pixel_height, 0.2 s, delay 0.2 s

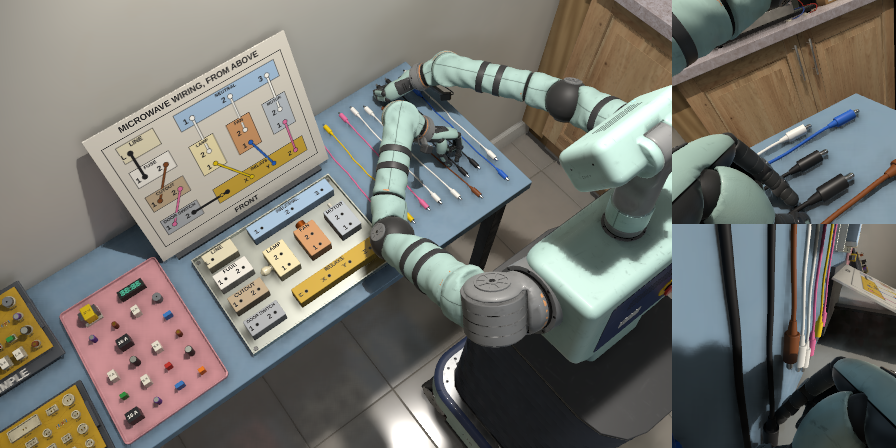R 38 1279 1077, -45 64 62, -81 0 -58, 11, tips 12 23 104, 13 56 105, 5 37 63. L 200 1276 851, 25 91 -34, -81 0 -58, 2, tips 13 -29 104, 13 -49 105, 5 -36 59. Base. Camera 1289, -6 88 47, 100 6 0

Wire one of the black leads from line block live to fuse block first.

R381090007500500500502t502500500i500501501m500500500 L454163013500500500509t499506501i499494500m500501503 B500500500
